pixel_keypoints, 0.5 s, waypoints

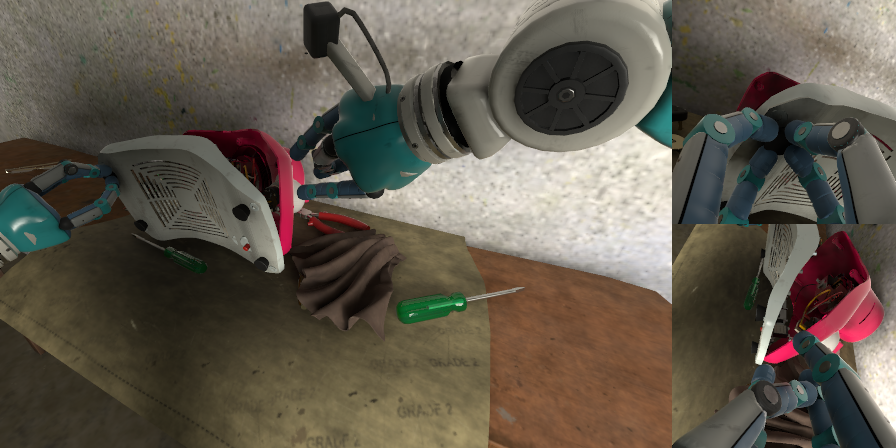R -27 -53 320, -68 13 72, 71 -14 69, 0, tips 0 21 111, 18 0 130, 0 26 131, -19 0 131. L -315 -63 451, 52 -59 61, 17 -63 -76, 13, tips 0 10 122, 15 0 120, 0 -16 122, -10 0 118. Head 26 31. Camera 327, 0 -85 -52

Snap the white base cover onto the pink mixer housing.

R591298638486376598499377595t500501499i500500500m500497499r500500500 L185442550287396577290413547t500472476i464500468m501539463r529500477
